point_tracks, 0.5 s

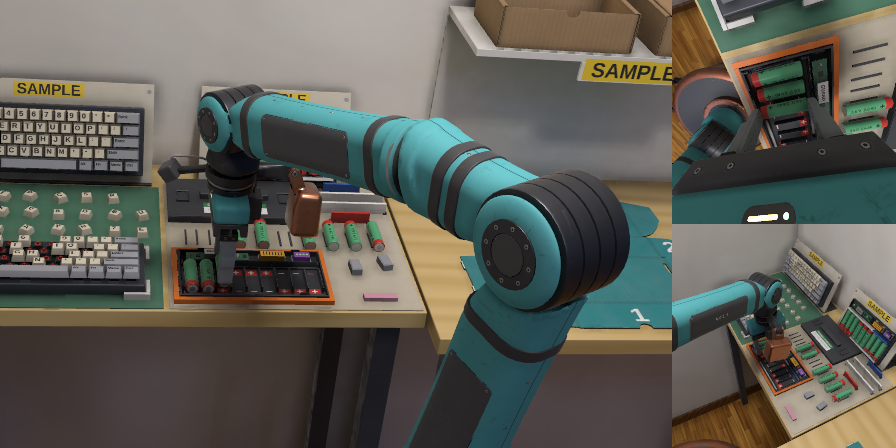R -160 51 1595, -12 85 51, -15 -53 84, 64. Camera 917, 12 -85 -51
0: (229.0, 186.1, 1.533)
1: (224.6, 275.7, 1.560)
2: (220.6, 243.1, 1.630)

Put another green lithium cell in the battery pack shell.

0: (228.2, 193.0, 1.539)
1: (223.6, 280.1, 1.570)
2: (220.1, 251.3, 1.632)
